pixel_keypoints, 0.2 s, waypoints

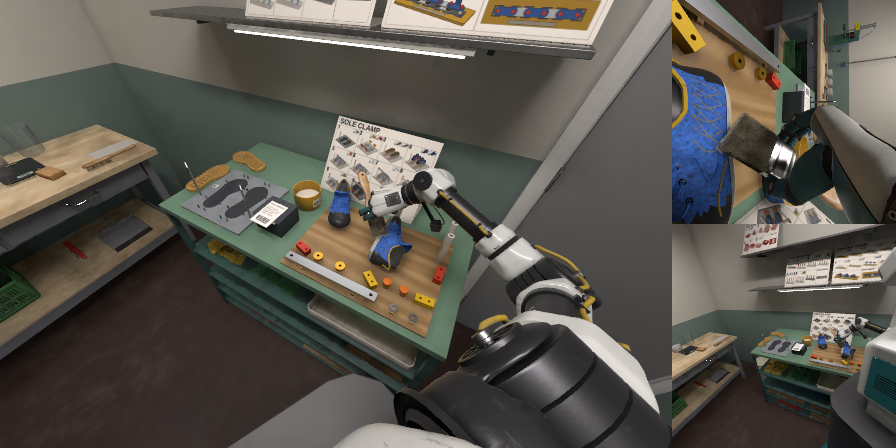R 123 -33 789, -19 15 97, -95 21 -22, 45, tips 16 16 124, 24 76 125, 6 77 125, -10 43 56, -22 42 51. Base. Head -30 45. Camera 670, 0 -70 -71

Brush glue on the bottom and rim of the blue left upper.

R557462519549473514535478519t502531492i499483496m499485496r500500500l501499501 B500500500 E501500
